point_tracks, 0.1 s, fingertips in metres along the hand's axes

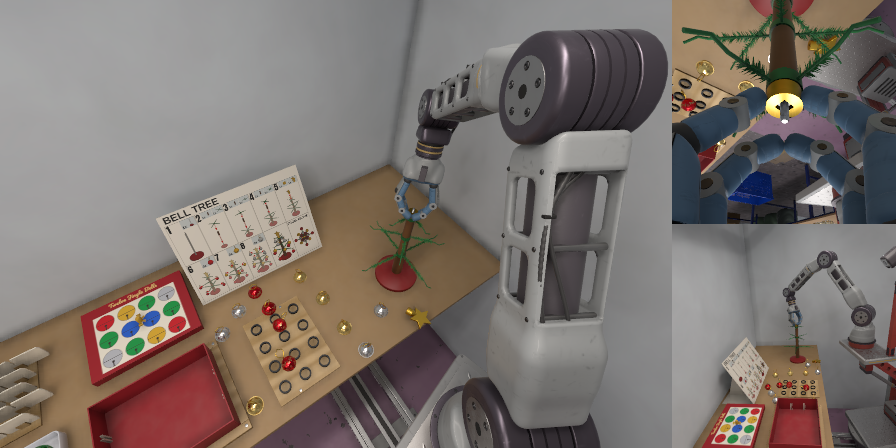R 193 -29 822, -11 86 50, 95 24 -20, 22, tips 18 -18 147, 18 19 147, -18 7 143, -18 -8 143. Base. Camera 939, 0 -63 -78
0: (423.5, 166.4, 0.762)
1: (403.4, 209.6, 0.826)
2: (420.0, 213.5, 0.818)
3 thumb: (0.018, -0.018, 0.147)
4 index: (0.018, 0.019, 0.147)
5 middle: (-0.018, 0.007, 0.143)
6 ring: (-0.018, -0.008, 0.143)
base: (0.000, 0.000, 0.000)

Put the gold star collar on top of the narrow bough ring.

0: (424.1, 166.6, 0.761)
1: (402.6, 208.9, 0.827)
2: (419.4, 213.8, 0.817)
3 thumb: (0.018, -0.019, 0.147)
4 index: (0.018, 0.020, 0.147)
5 middle: (-0.018, 0.009, 0.143)
6 ring: (-0.018, -0.010, 0.143)
